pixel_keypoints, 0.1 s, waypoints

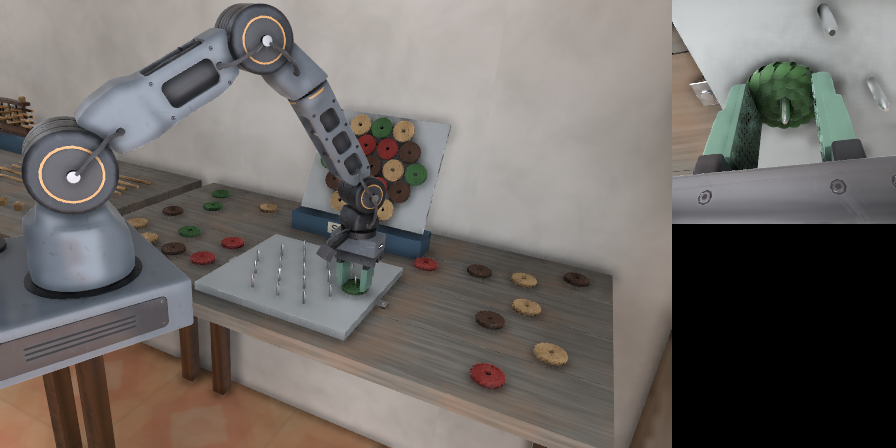R 38 112 1022, -6 93 37, -89 -22 40, 38. Base. Camera 524, 6 -93 -37

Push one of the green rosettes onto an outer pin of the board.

R521510506530598505504586506 B500500500
